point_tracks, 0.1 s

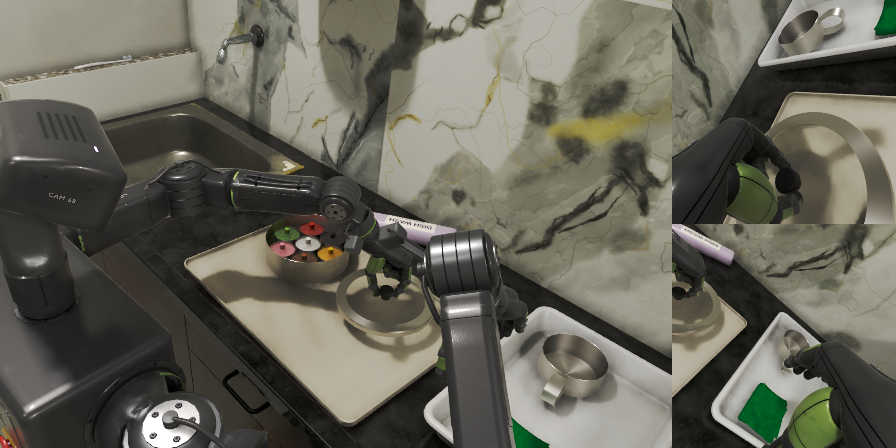R 175 158 740, -6 83 55, 68 -37 63, 96, tips 15 -12 123, 21 106 124, 4 106 125, -13 107 122, -28 104 102. L 100 130 1080, -6 83 55, -100 -3 -7, 12, tips 15 -27 124, 16 -64 125, 7 -45 63, -10 -42 56, -22 -41 51. Base. Camera 768, 6 -83 -55
0: (485.0, 270.6, 0.674)
1: (441.9, 364.0, 0.704)
2: (487.9, 320.1, 0.777)
3: (0.015, -0.012, 0.123)
4: (0.021, 0.106, 0.124)
5: (0.004, 0.106, 0.125)
6: (-0.013, 0.107, 0.122)
7: (-0.028, 0.104, 0.102)
10: (393.6, 239.6, 1.014)
11: (377.9, 289.6, 1.079)
12: (394.3, 290.0, 1.081)
13: (0.015, -0.027, 0.124)
14: (0.016, -0.064, 0.125)
15: (0.007, -0.045, 0.063)
16: (-0.010, -0.042, 0.056)
17: (-0.022, -0.041, 0.051)
base: (0.000, 0.000, 0.000)

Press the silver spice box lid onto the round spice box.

0: (484.7, 270.5, 0.674)
1: (441.6, 363.9, 0.704)
2: (487.7, 320.0, 0.777)
10: (380.9, 218.3, 1.020)
11: (369.2, 269.6, 1.085)
12: (379.2, 269.5, 1.087)
13: (0.017, -0.047, 0.118)
14: (0.018, -0.047, 0.119)
16: (-0.011, -0.043, 0.055)
17: (-0.022, -0.042, 0.051)
